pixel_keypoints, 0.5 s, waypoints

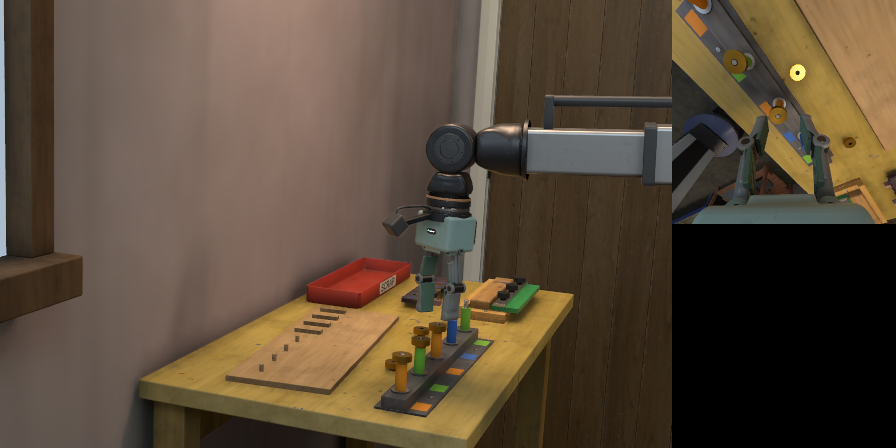R 146 118 1451, -8 99 14, -59 -16 79, 41. Camera 1220, 4 -99 -17

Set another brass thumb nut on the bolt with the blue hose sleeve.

R628500608604601581578588578
